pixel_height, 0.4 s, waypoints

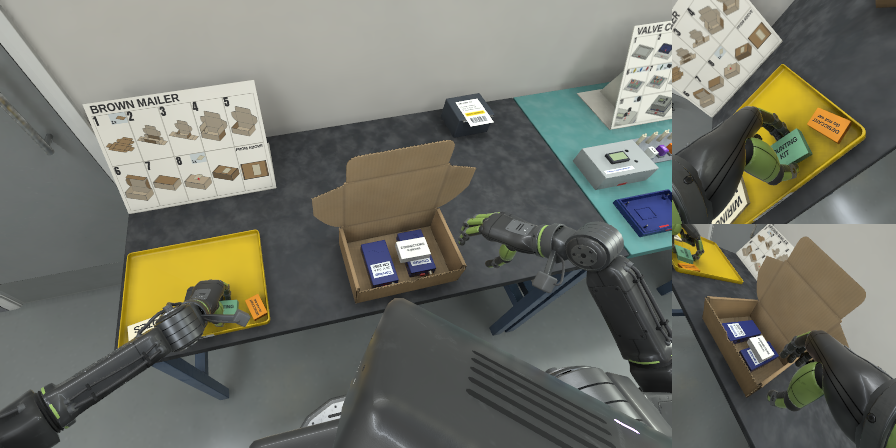R 296 689 375, -17 98 12, -69 -20 69, 56, tips 15 11 125, 21 82 126, 4 82 125, -13 82 121, -27 85 109. L -275 826 298, -1 100 -1, 8 -1 -100, 43, tips 15 -17 125, 24 -75 126, 6 -75 125, -10 -40 66, -21 -39 60. Base. Camera 848, -1 84 54, 100 1 0

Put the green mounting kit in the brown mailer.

R477250160500500500499t500499500i500500500m500499500r500500500l500501500 L222308023500500500482t501479496i499511498m500510497r500500496l501500497 B500500500
